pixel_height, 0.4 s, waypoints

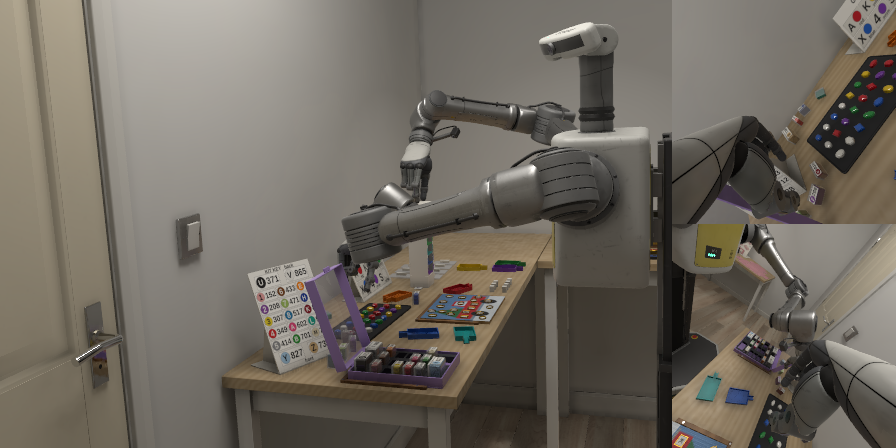R 208 262 2016, 0 100 0, -45 0 -90, 23, tips 14 23 134, 17 79 135, 7 47 80, -11 43 71. L 26 452 1851, -9 98 -18, 80 -4 -60, 29, tips 13 -19 134, 17 -83 136, 6 -47 80, -11 -44 71. Base. Camera 609, -1 16 99, 100 6 0

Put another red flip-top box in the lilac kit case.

R419196347500500501501t500500500i500500500m500500500r500500500 L347320062502492505501t500500501i499500500m500500500r501501500 B500500500
